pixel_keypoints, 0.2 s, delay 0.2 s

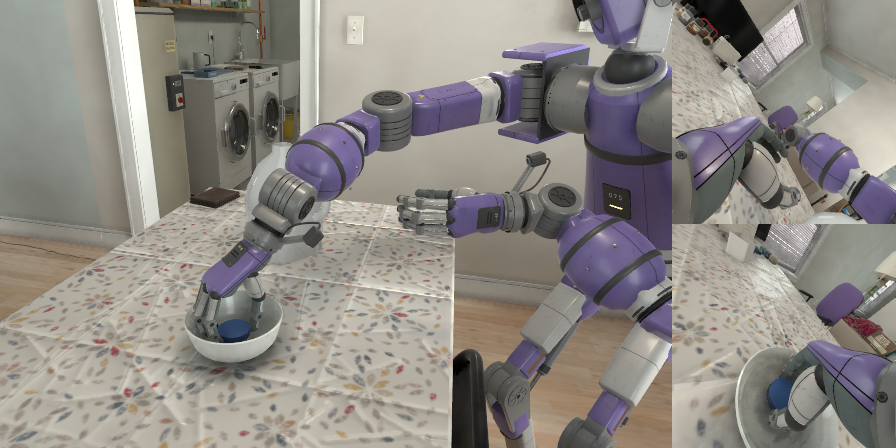R -156 163 753, -2 92 38, -84 20 -51, 43, tips 15 19 124, 21 77 126, 4 77 125, -12 71 122. L 128 -41 797, -81 -19 55, 59 -29 76, 45, tips 15 -16 124, 21 -77 126, 4 -77 125, -12 -77 122. Camera 481, 3 -92 -38

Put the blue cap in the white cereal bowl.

R394562505414657499385672510t500513498i500491499m500496499 L648480500584454498568468502t500500500i500500500m500500500r500500500
